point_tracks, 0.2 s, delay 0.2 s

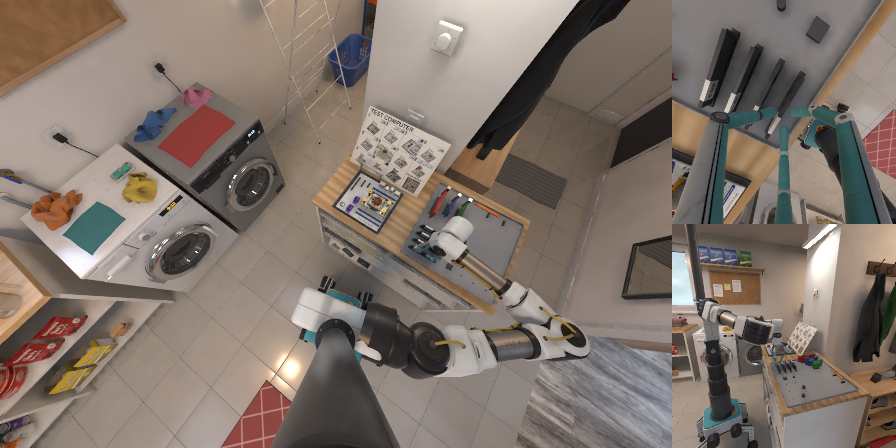R 408 126 1024, 0 36 93, -55 78 -30, 25, tips 0 -19 200, 16 10 199, -17 10 200. Base. Camera 1065, -1 -36 -93
0: (435.0, 243.5, 0.912)
1: (426.3, 246.6, 1.031)
2: (422.0, 254.7, 1.017)
3: (0.000, -0.019, 0.200)
4: (0.016, 0.010, 0.199)
5: (-0.017, 0.010, 0.200)
base: (0.000, 0.000, 0.000)

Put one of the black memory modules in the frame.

0: (434.4, 244.8, 0.926)
1: (425.9, 247.8, 1.045)
2: (421.6, 255.7, 1.032)
4: (0.017, 0.009, 0.200)
